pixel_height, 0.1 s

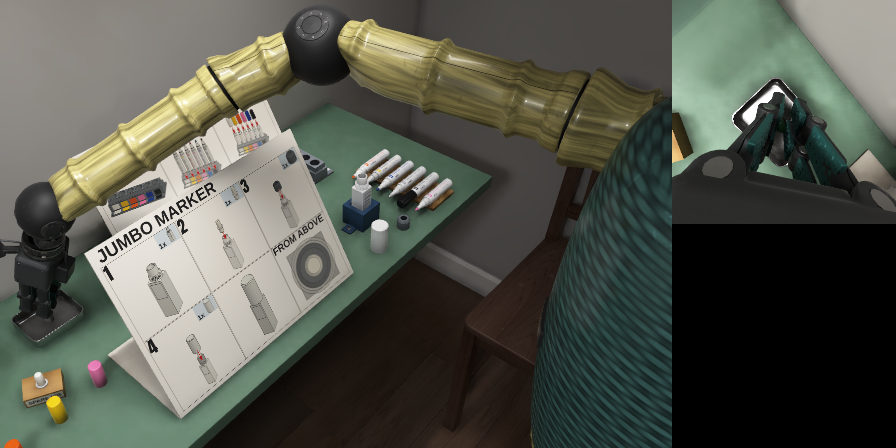R -516 881 807, -34 94 6, 16 -1 99, 12. Camera 933, 0 66 75, 100 0 0

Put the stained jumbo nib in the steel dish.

R038301051500500500520
